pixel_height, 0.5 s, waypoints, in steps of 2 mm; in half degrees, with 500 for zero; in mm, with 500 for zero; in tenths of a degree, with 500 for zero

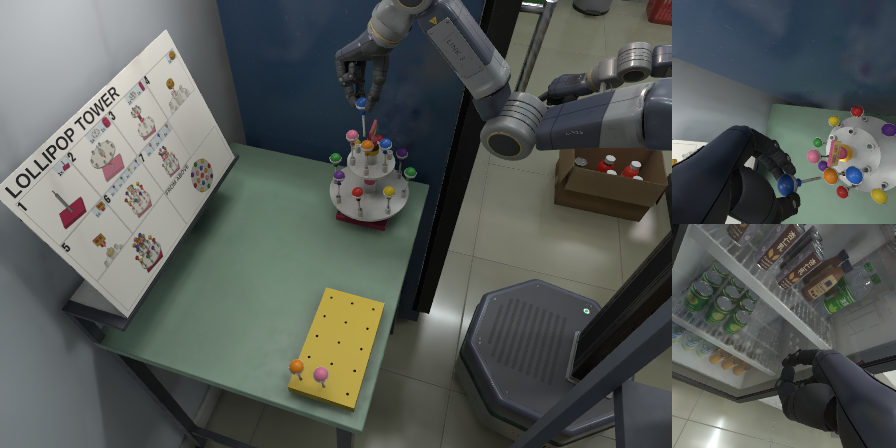R 581 797 1022, 11 98 18, -85 0 53, 0, tips 33 78 95, 29 110 122, 6 40 64, -10 37 59, -22 38 55. L 44 529 721, -7 93 -35, 57 -25 -78, 18, tips 15 -30 124, 24 -61 125, 7 -63 125, -10 -43 56, -22 -42 51. Base. Camera 1652, -1 78 63, 100 1 0

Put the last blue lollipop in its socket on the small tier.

R554113428500499500500t500500500i499499500m500500500r500500500l501499501 L359103535501546502485t502485496i499505498m499508497r500500500l500500500 B500500500
